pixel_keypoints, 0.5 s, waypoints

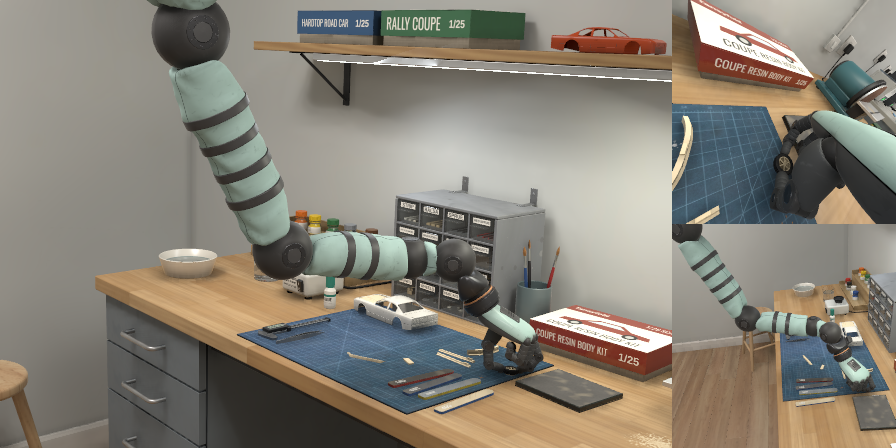R 315 271 1634, -3 98 20, 99 6 -15, 12, tips 15 27 108, 22 63 109, 5 45 63, -12 43 55, -28 40 51. Base. Camera 581, 3 -98 -20

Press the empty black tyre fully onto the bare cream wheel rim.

R678627499663722500684724500t500497500i500502500m500500500r500499501l500500500 B500500500
